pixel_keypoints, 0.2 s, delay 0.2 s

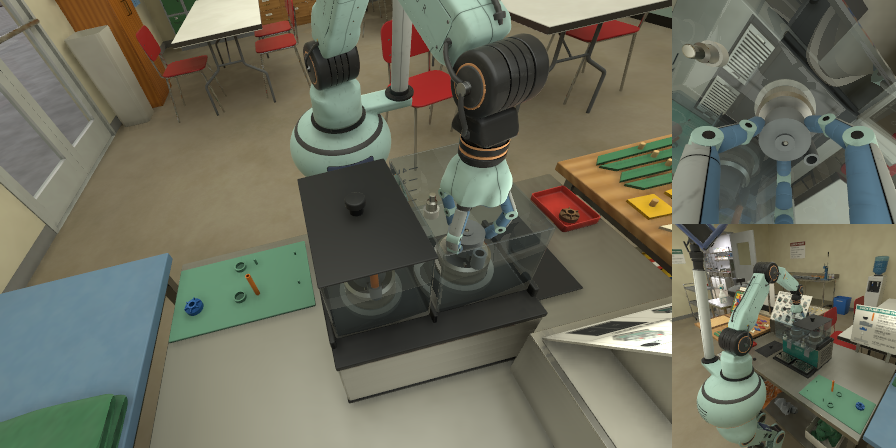R 214 13 539, 14 70 70, 40 61 -69, 51, tips 0 -32 146, 30 17 146, -30 17 146. Base. Camera 1418, -15 -70 -70

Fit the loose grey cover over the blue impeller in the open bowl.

R639430514616501503639532522t500514495i481490493m519489492 B500500500
